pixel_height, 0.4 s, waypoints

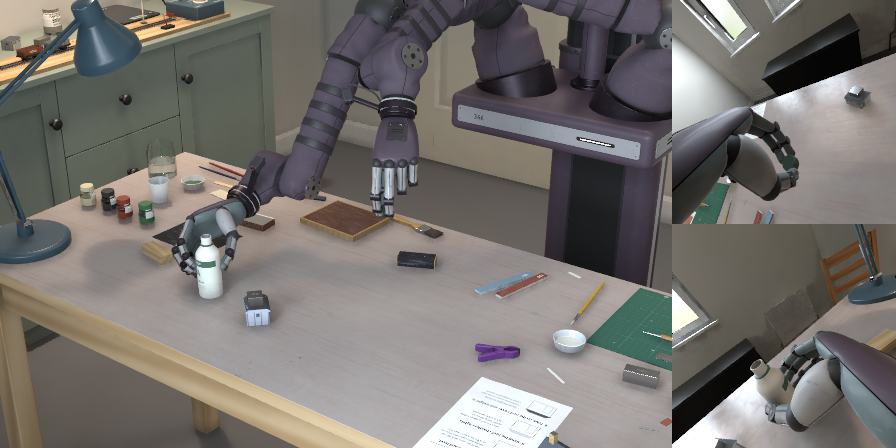R -237 831 1610, 2 44 -90, -100 0 -2, 34, tips 16 15 139, 21 64 141, 4 64 141, -13 61 135, -27 60 121. L 73 727 1614, 0 100 0, 13 0 99, 14, tips 15 -28 139, 23 -58 140, 5 -57 140, -9 -36 58, -23 -36 52. Camera 889, -1 43 90, 100 2 0

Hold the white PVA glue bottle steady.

R216257068500500500486t501529493i499482494m500488496r500497499l500500500 L384205162500500500486t502472489i497518493m501515493r500500500l500500500
